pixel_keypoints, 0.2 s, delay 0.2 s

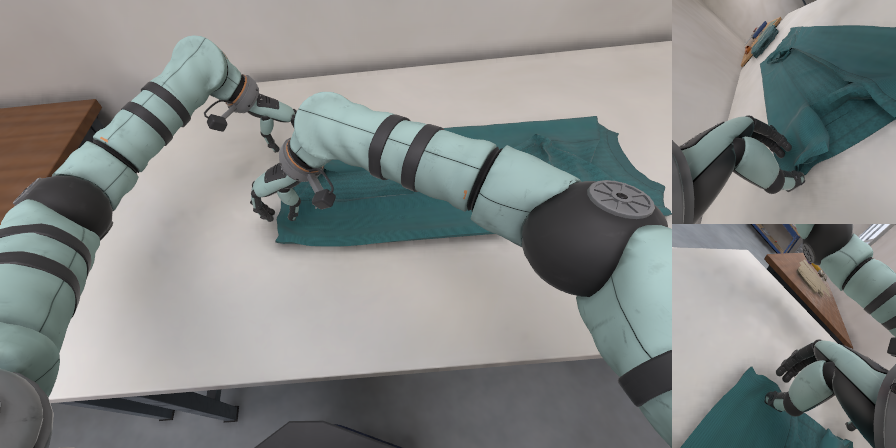R -94 -15 547, 7 58 81, -99 -5 13, 25, tips 13 22 104, 18 59 105, 4 59 105. L -100 -160 651, 7 57 82, -97 23 -8, 30, tips 12 -18 105, 18 -60 105, 3 -61 105. Base. Head 18 42. Camera 1269, -7 -58 -81

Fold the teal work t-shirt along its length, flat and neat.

R420389454455473462426471463t500497500i500501500m500501500 L430280467431370472459361473t500500500i500500500m500500500 B500500500
